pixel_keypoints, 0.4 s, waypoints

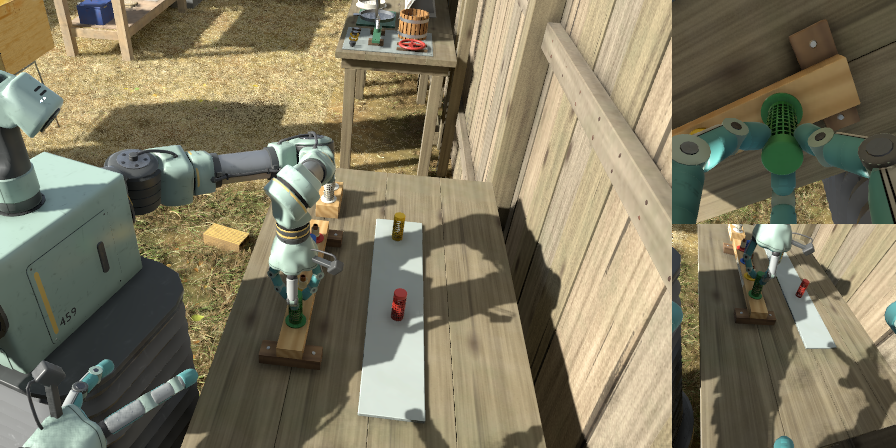R -228 221 690, 48 -18 86, 81 45 -36, 142, tips 0 -82 147, 71 41 147, -71 41 147. L -78 140 1087, -2 81 58, -2 58 -81, 20, tips 0 17 145, 16 -10 145, -16 -10 145. Base. Camera 877, 4 -80 -59

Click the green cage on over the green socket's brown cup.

R226846500270715500362829500 L457545510458623515459610504t500476486i470518478m530518478 B500500500
